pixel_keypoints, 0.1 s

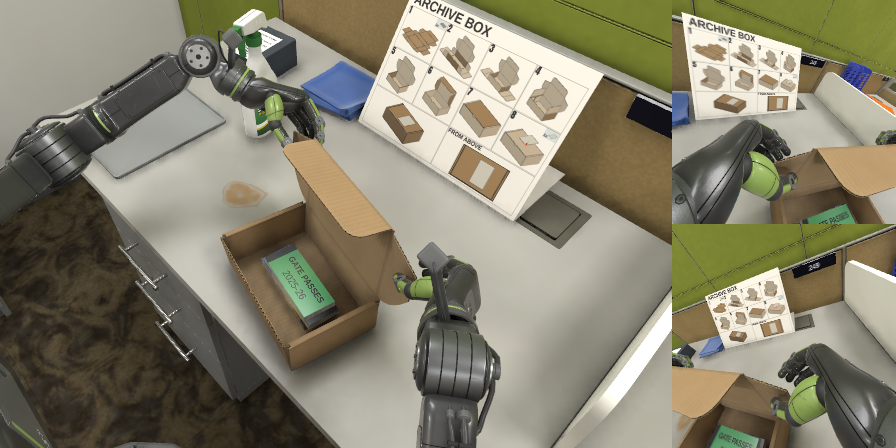R 106 68 728, -47 -12 87, 86 -30 42, 30, tips 15 26 124, 21 70 125, 4 72 125, -13 70 121, -27 72 109. L -52 -131 900, 38 93 -2, -84 33 -44, 25, tips 15 -27 124, 21 -67 125, 4 -67 125, -13 -68 122, -27 -69 109. Base. Camera 781, 1 -65 -76

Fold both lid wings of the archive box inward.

R630595515558573515583557511t500507499i500496500m500498500r500500500l500499500 L441281508455383509475375506t500500500i500500500m500500500r500500500l500500500
